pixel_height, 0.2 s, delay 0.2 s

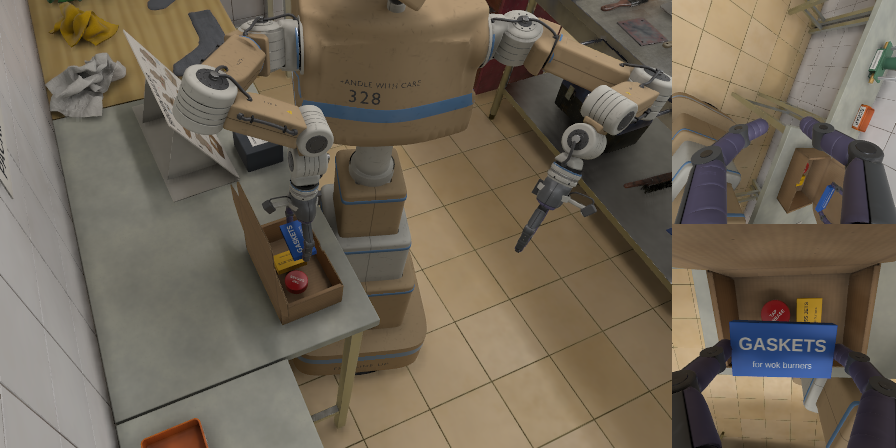R -40 1023 728, -9 99 -8, -37 5 93, 93, tips 0 -56 146, 0 53 146. L 433 932 663, -35 82 -46, -49 -58 -65, 30, tips 0 23 146, 0 -23 146. Base. Camera 1189, 4 80 60, 100 -5 0

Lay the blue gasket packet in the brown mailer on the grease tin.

R294246113503495508485t500510500i500484500 L522242258500500500501t500501500i500500500 B500500500
